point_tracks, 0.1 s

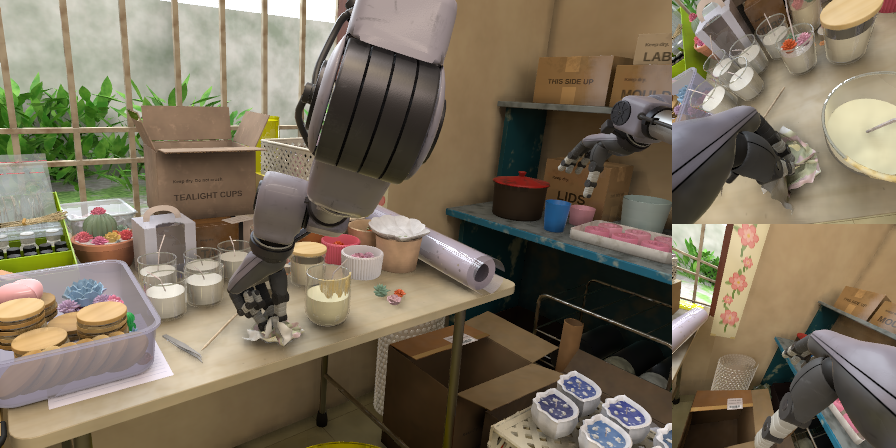R 531 -99 1060, -27 80 53, 1 -55 84, 96, tips 15 -12 123, 26 105 124, 5 106 125, -16 106 122, -40 102 103. L -96 163 773, 24 96 12, 73 -10 -67, 0, tips 14 -39 125, 21 -51 126, 5 -49 125, -12 -43 56, -28 -40 51. Base. Camera 388, 4 -96 -27
0: (606.9, 128.7, 0.997)
1: (587.1, 191.1, 1.012)
2: (565.8, 166.3, 1.109)
3: (0.015, -0.012, 0.123)
4: (0.026, 0.105, 0.124)
5: (0.005, 0.106, 0.125)
6: (-0.016, 0.106, 0.122)
7: (-0.040, 0.102, 0.103)
10: (255.8, 252.9, 0.758)
11: (279.3, 324.7, 0.766)
12: (271.2, 324.1, 0.780)
13: (0.014, -0.039, 0.125)
14: (0.021, -0.051, 0.126)
15: (0.005, -0.049, 0.125)
16: (-0.012, -0.043, 0.056)
17: (-0.028, -0.040, 0.051)
base: (0.000, 0.000, 0.000)

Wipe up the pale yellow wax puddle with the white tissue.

0: (606.9, 128.7, 0.996)
1: (587.1, 191.2, 1.012)
2: (565.8, 166.3, 1.109)
10: (256.3, 253.0, 0.758)
11: (279.7, 324.7, 0.766)
12: (271.6, 324.1, 0.780)
13: (0.017, -0.061, 0.116)
14: (0.020, -0.039, 0.121)
15: (0.005, -0.042, 0.121)
16: (-0.012, -0.042, 0.056)
17: (-0.027, -0.040, 0.051)
